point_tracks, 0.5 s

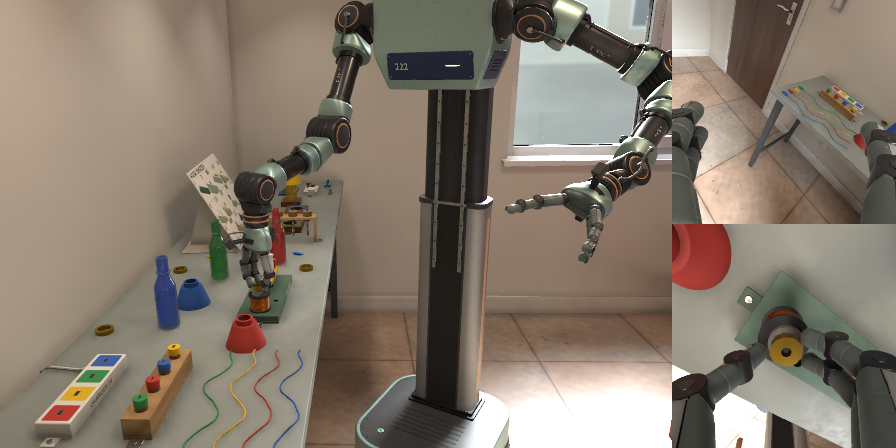R -183 141 1264, -1 95 32, -61 -26 75, 29, tips 0 -24 145, 12 22 146, -12 22 146. L 372 8 927, -78 45 -43, -62 -50 61, 126, tips 0 75 145, 12 -74 147, -12 -74 147. Base. Camera 577, -2 -96 -28
0: (256.0, 234.9, 1.226)
1: (263.2, 285.9, 1.246)
2: (253.0, 278.9, 1.283)
3: (0.000, -0.024, 0.145)
4: (0.012, 0.022, 0.146)
5: (-0.012, 0.022, 0.146)
10: (588.1, 198.4, 0.978)
11: (513.7, 207.7, 0.971)
12: (586.0, 249.9, 0.882)
13: (0.000, 0.075, 0.145)
14: (0.012, -0.074, 0.147)
15: (-0.012, -0.074, 0.147)
base: (0.000, 0.000, 0.000)

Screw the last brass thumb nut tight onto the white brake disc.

0: (257.5, 233.9, 1.233)
1: (268.9, 281.3, 1.272)
2: (247.6, 282.6, 1.260)
4: (0.012, 0.024, 0.146)
5: (-0.012, 0.023, 0.146)
10: (588.0, 198.3, 0.978)
11: (513.6, 207.6, 0.971)
12: (585.9, 249.9, 0.882)
